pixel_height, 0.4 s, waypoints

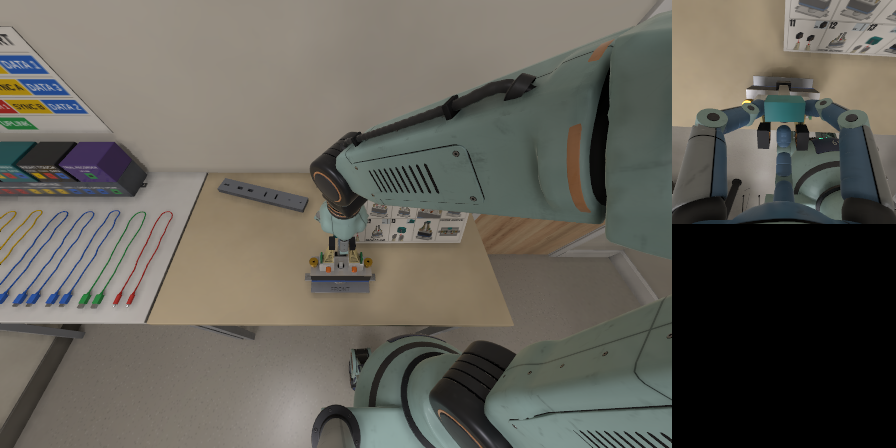R 14 466 263, 0 99 17, 89 8 -45, 36, tips 0 -30 146, 26 17 147, -14 8 142. Base. Head 0 58. Camera 705, 0 85 53, 100 0 0

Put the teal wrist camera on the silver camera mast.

R341234239500500500522t500486500i510505500m485509503 B500500500
